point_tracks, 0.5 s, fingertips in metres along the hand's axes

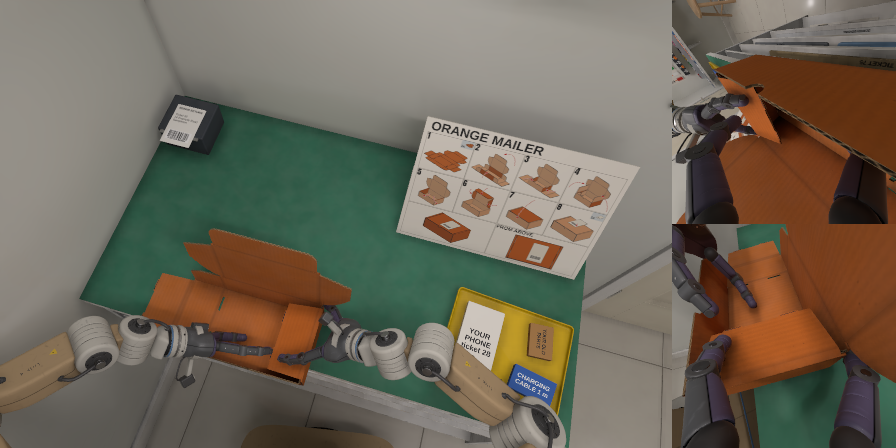R -68 221 1031, -70 -2 71, 52 -70 49, 126, tips 0 -71 146, 0 74 146. L -174 247 1026, 80 16 57, -58 -4 82, 99, tips 0 56 146, 0 -59 146. Base. Camera 1896, 0 -41 -91
0: (343.8, 340.1, 0.946)
1: (282.5, 358.5, 0.996)
2: (321.1, 301.6, 1.067)
3 thumb: (0.000, -0.071, 0.146)
4 index: (0.000, 0.074, 0.146)
10: (195.0, 340.9, 0.957)
11: (239.0, 336.2, 1.074)
12: (264.2, 349.6, 0.977)
13 thumb: (0.000, 0.056, 0.146)
14 index: (0.000, -0.059, 0.146)
base: (0.000, 0.000, 0.000)

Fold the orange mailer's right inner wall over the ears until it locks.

0: (343.8, 340.2, 0.947)
1: (282.7, 358.6, 0.997)
2: (321.1, 301.6, 1.068)
3 thumb: (0.000, -0.071, 0.147)
4 index: (0.000, 0.073, 0.147)
10: (210.5, 346.1, 0.952)
11: (238.5, 339.9, 1.086)
12: (280.9, 338.0, 0.998)
13 thumb: (0.000, 0.074, 0.142)
14 index: (0.000, -0.058, 0.147)
